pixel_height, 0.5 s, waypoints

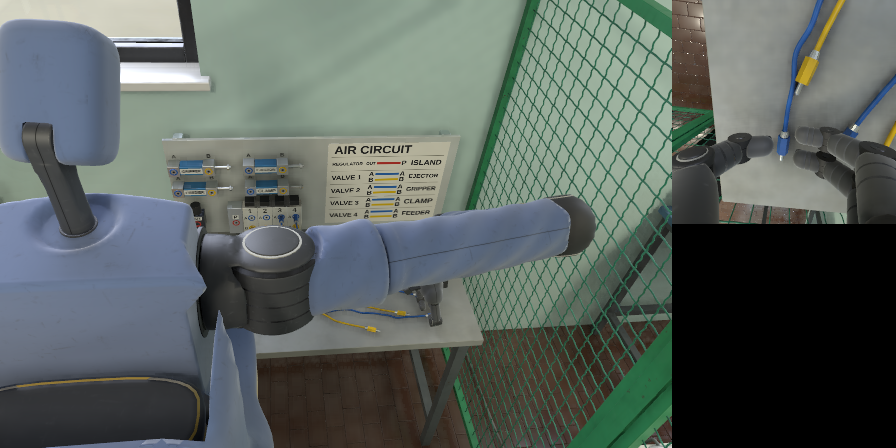R 359 1270 985, 13 99 1, -16 1 99, 23, tips 0 -24 158, 15 22 160, -15 22 160. Base. Camera 1289, 3 68 74, 100 -5 0

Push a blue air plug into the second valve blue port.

R427316001500500500499t500500500i500500500m500500500 B500500501
